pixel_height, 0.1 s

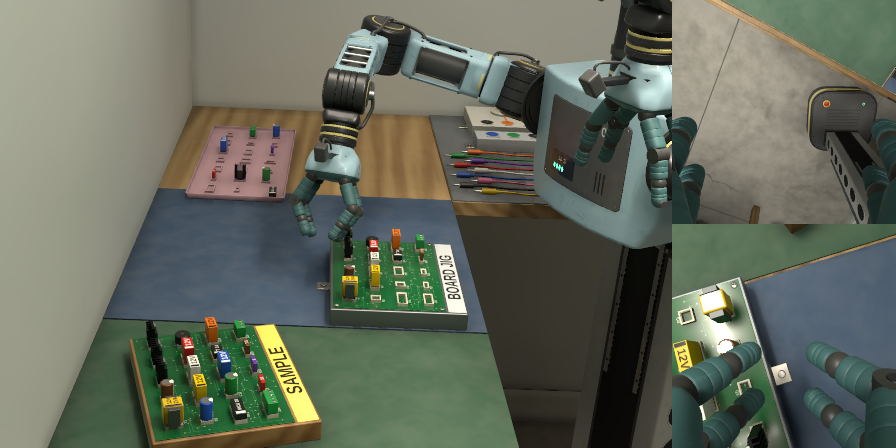R 9 653 1450, -13 90 -42, -96 1 30, 29, tips 19 -23 131, 19 22 131, -19 22 131, -19 -22 131. L 355 401 1083, 0 100 0, -44 0 90, 112, tips 19 66 131, 19 -66 131, -19 -66 131, -19 66 131. Base. Camera 755, 2 40 91, 100 -5 0

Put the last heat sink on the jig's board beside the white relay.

R305212102500522500500t500500500i500501501m500500500r500500500 L631172355 B500500500
